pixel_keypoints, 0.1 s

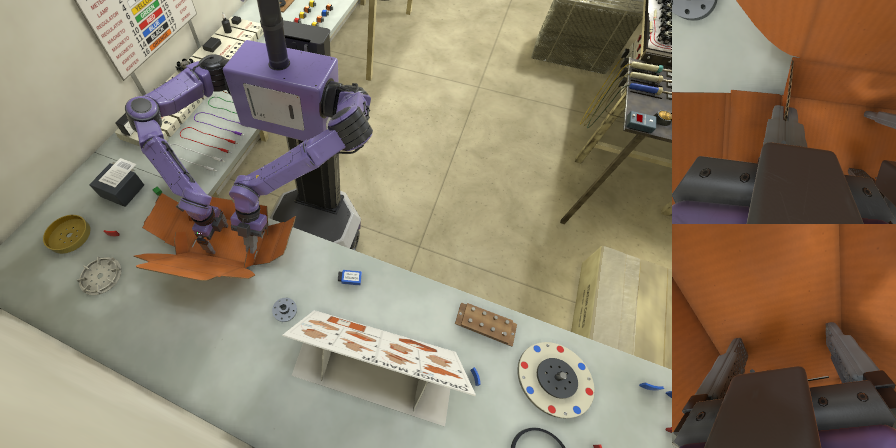R -399 45 1267, 3 52 85, -27 83 -50, 94. L -263 73 1176, -7 79 61, -96 -21 16, 4. Base. Camera 1105, -3 -52 -85

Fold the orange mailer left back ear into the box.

R369492506389498507374544503 L412490505410532508420537506
